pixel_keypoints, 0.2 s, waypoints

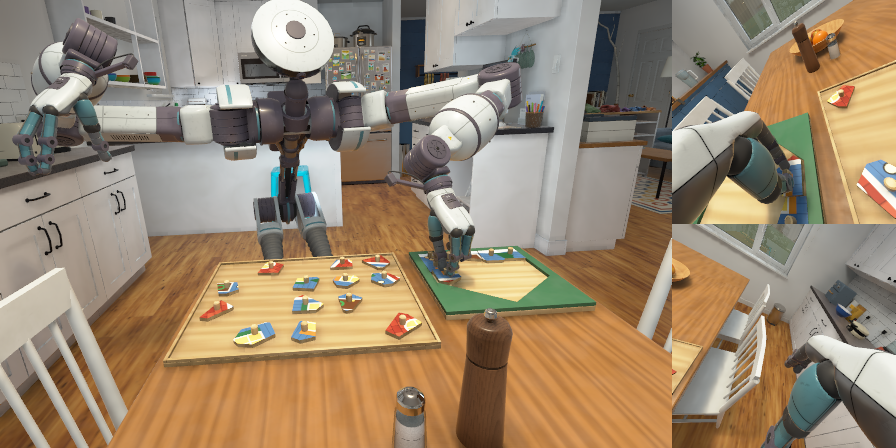R -526 -130 778, 4 95 31, -29 31 -91, 119, tips 21 -14 152, 30 130 154, 6 130 155. L 247 94 853, 4 95 32, -42 -27 86, 0, tips 21 -42 153, 24 -69 155, 9 -56 79. Base. Camera 407, -4 -95 -31

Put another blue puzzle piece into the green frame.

R226308499269395500206410499t500500500 L611487503605562502611567502t501492498i502508497m500501501 B500500500
